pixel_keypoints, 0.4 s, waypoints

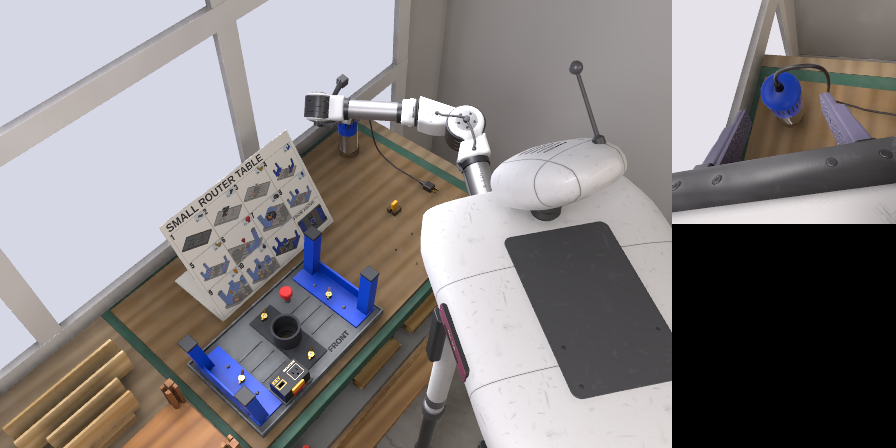R 19 -309 1767, 28 -9 95, 93 26 -25, 78. Base. Camera 1392, -4 -62 -78

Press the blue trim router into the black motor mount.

R492334513490333512521344512 B500500500
